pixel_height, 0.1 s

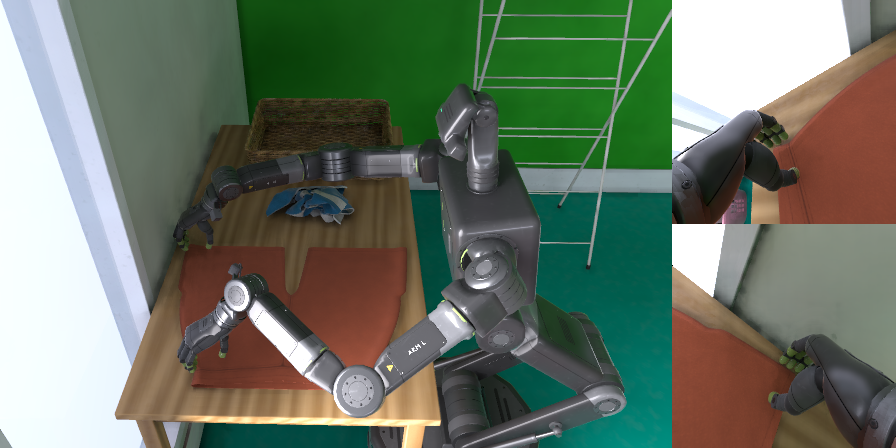R -388 1033 1209, 0 100 0, -100 0 -4, 48, tips 15 15 124, 21 78 125, 4 78 125, -12 79 122, -28 81 109. L -290 1032 827, 0 100 0, 98 0 20, 47, tips 15 -16 124, 21 -78 125, 4 -78 125, -12 -79 122, -28 -81 109. Base. Camera 1080, 0 62 78, 100 0 0

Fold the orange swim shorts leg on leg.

R196247036500500500501t500500500i500500500m500500500r500500500 L207357037500500500501t500500500i500500500m500500500r500500500l500500500 B500500500
